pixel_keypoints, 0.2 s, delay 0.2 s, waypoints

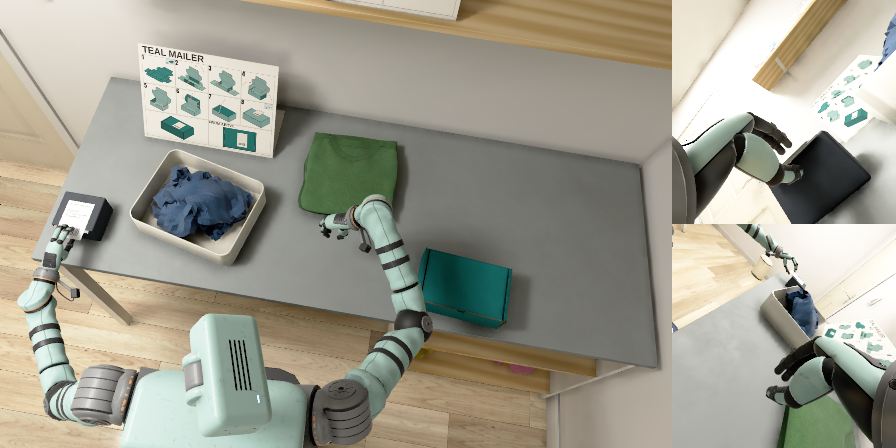R -6 31 1488, -5 43 90, -95 -30 9, 18, tips 12 24 105, 18 54 105, 3 55 105. L -742 31 1518, 11 -55 83, -12 82 56, 26, tips 13 -20 105, 18 -59 105, 3 -59 105. Base. Camera 1496, 5 -43 -90

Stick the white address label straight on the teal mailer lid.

R499486500504519499489511500t500499500i500500500m500501500 L212554499237524498234507501t500497500i500502500m500503500 B500501500
